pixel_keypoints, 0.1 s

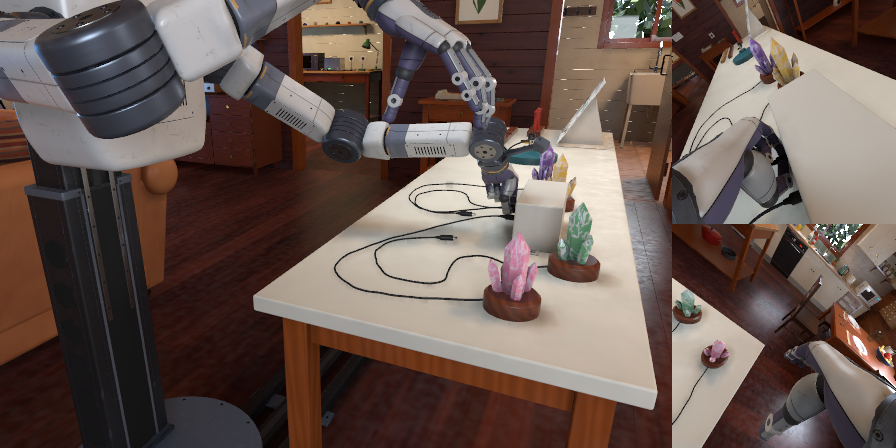R 122 -135 616, 1 95 33, 90 13 -42, 96, tips 15 -12 123, 21 106 124, 4 106 125, -13 107 122, -28 104 102. L 409 -23 1163, 18 95 25, -44 31 -84, 0, tips 15 -36 105, 19 -56 108, 6 -45 63, -10 -43 56, -22 -42 51. Base. Camera 396, -1 -94 -33

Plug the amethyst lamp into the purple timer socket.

R604182498555336499646342499 L674411491678488490679484490t505480487i505521485m500500500r500500500l500500500 B500500500
